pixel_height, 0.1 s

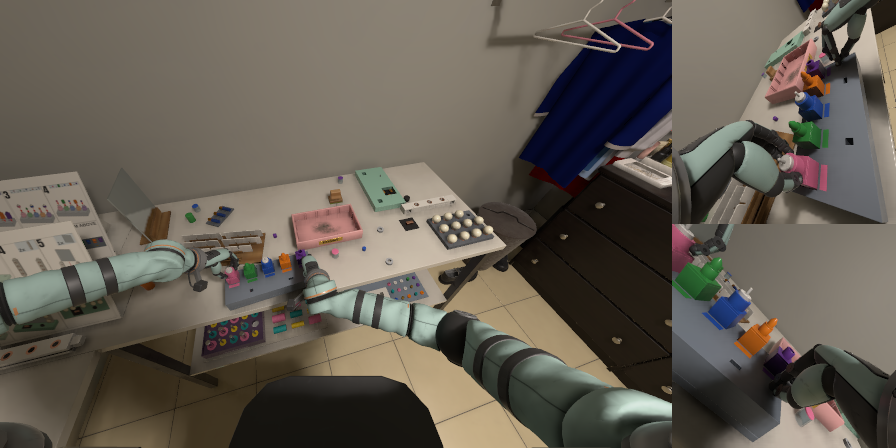R -86 619 375, -10 93 36, -24 -38 89, 0, tips 12 40 103, 20 41 105, 5 43 105. L -317 584 348, 0 100 -1, -42 -1 -91, 20, tips 13 -24 104, 20 -57 105, 5 -55 105. Base. Head 0 45. Camera 674, 0 73 68, 100 0 0

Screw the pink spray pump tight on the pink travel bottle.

R308269051500500500500t501501500i499497499m500496498 L228270089501533500485t501487496i499508498m500506498 B500500500
